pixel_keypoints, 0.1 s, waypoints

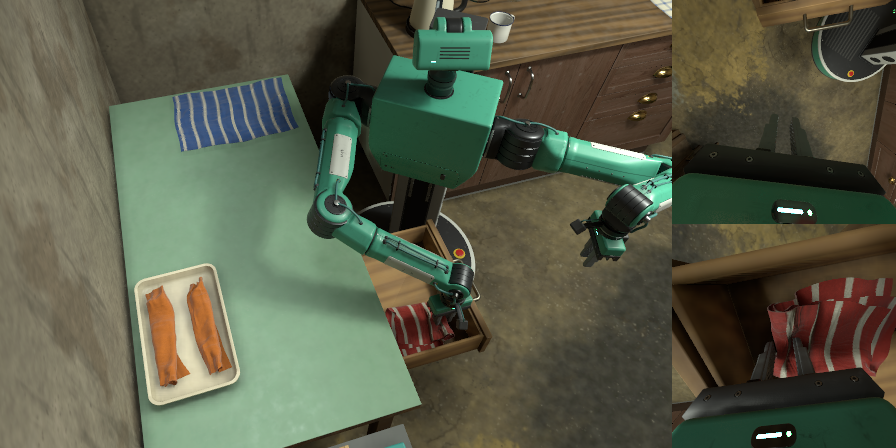R 305 271 1590, -4 60 80, -95 23 -21, 27. L 615 83 1362, -7 59 81, 3 -81 59, 18. Base. Camera 2139, 2 -60 -80

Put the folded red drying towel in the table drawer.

R615608501615634501599643500 L771507500 B500500501
